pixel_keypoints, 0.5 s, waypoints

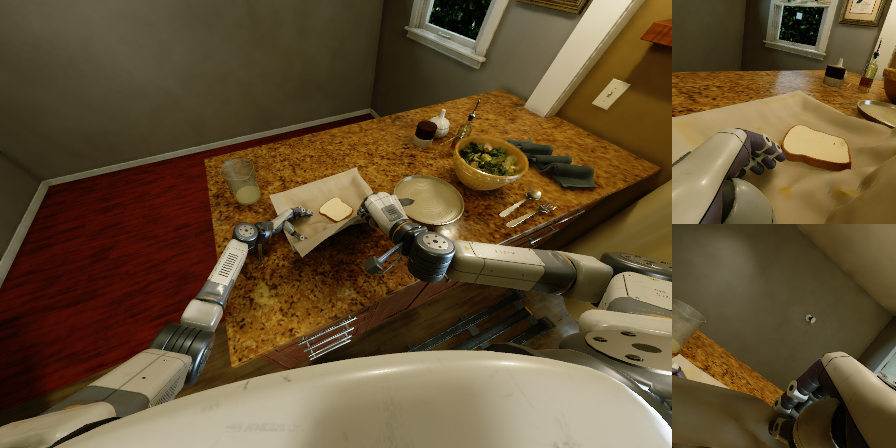R 72 -28 588, -26 3 97, -34 -94 -6, 0, tips 15 42 125, 22 51 126, 4 48 126, -13 47 121, -28 49 109. L -105 8 812, 78 34 53, -10 90 -43, 86, tips 16 4 124, 21 -97 125, 4 -97 125, -12 -98 122, -28 -99 105. Base. Head -9 53. Camera 1596, 0 -60 -80

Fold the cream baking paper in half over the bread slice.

R529420550517455535512442542t502518493i498489496m501494497r500500500l500500500 L440486505467526504473482507t486501498i500500500m500500500r500500500l499500500 E499500
